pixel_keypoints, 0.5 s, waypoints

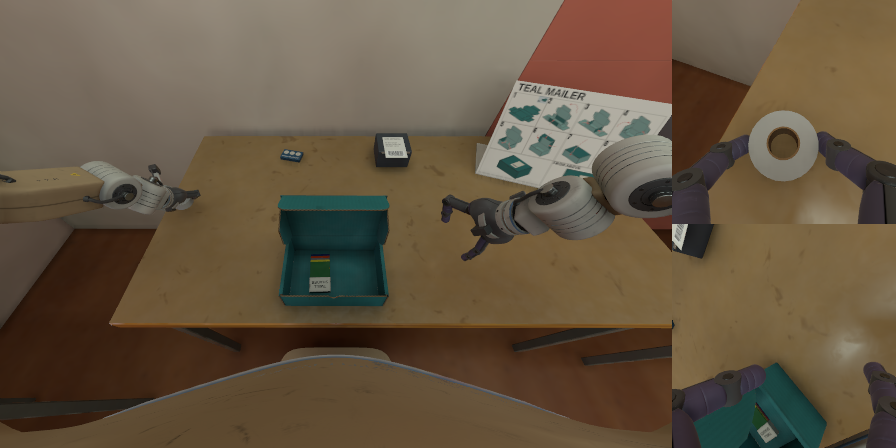R 256 9 552, -25 13 96, 54 84 3, 86, tips 0 -23 130, 0 79 144. L -479 -74 749, -26 -5 96, 91 -33 23, 52, tips 0 34 146, 0 -34 146. Base. Head 0 55. Camera 631, 0 -57 -82

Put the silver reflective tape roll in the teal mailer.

R656493500599478500621531500t500500500i500500500 L321445450349447456329455459t500485497i500521495 B500500500
